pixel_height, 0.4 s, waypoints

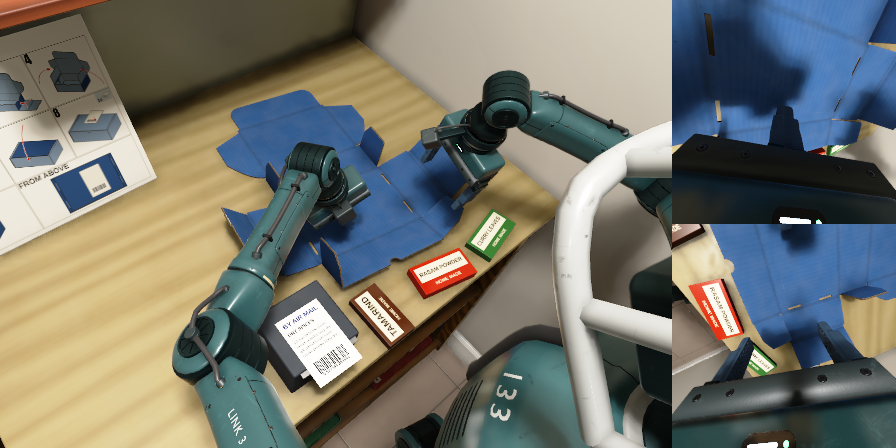R 266 619 564, -10 98 15, -49 -18 85, 90. L 113 722 539, 37 90 22, 79 -43 44, 0. Base. Camera 758, 10 80 59, 99 -13 0

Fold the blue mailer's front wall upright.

R448177140504500502500 L370214025506500490502 B500500500
